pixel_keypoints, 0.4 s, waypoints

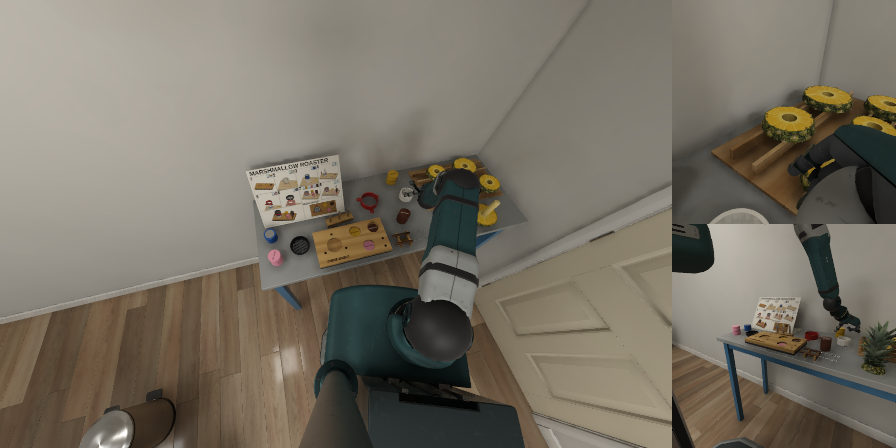R 404 -170 1141, -30 -3 95, 85 -46 25, 72, tips 15 -12 123, 15 105 124, 6 44 80. Base. Camera 1871, 0 -49 -87

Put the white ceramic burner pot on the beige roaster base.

R593445505572454507582444503t500505502i500491502m500500494
